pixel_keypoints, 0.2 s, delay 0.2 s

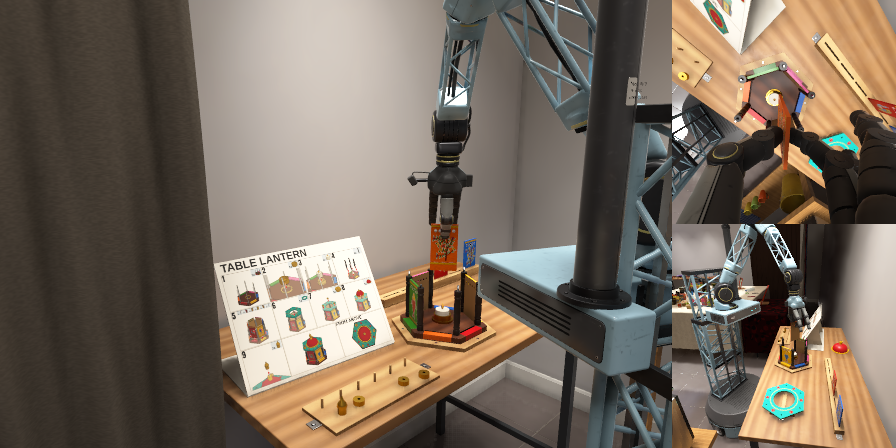R 296 15 1282, 3 96 29, 16 -29 94, 0, tips 0 -12 175, 30 95 177, 0 11 177, -30 95 176. Base. Camera 1377, -2 -98 -21

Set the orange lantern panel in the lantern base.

R604460434602531432604526439t500509496i500500500m500486494r500500500 B500500500
